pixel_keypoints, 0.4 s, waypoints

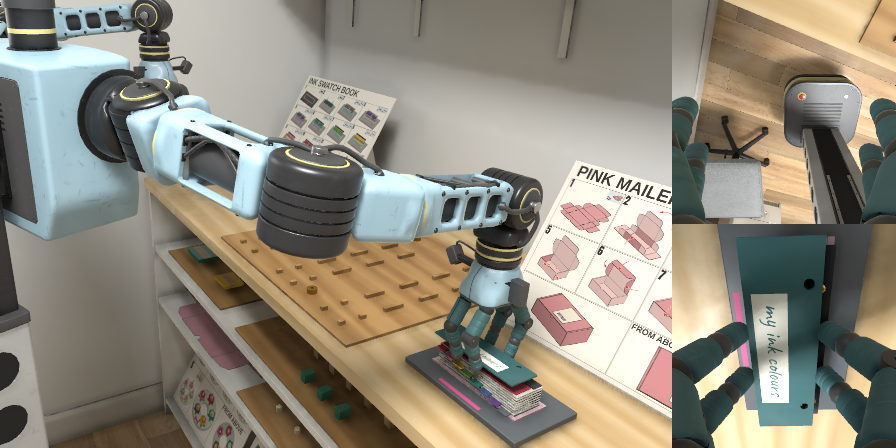R 205 173 873, -4 93 36, 85 -15 50, 45, tips 19 -31 131, 19 30 131, -19 31 131, -19 -30 131. L -374 -211 1334, -4 93 36, 79 25 -56, 112, tips 19 66 131, 19 -66 131, -19 -66 131, -19 66 131. Base. Camera 538, 4 -93 -36

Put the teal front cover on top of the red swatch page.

R664569502638692506666679497t500501500i500496500m500497500r500505499 L320264500344358500305343500 B500500500
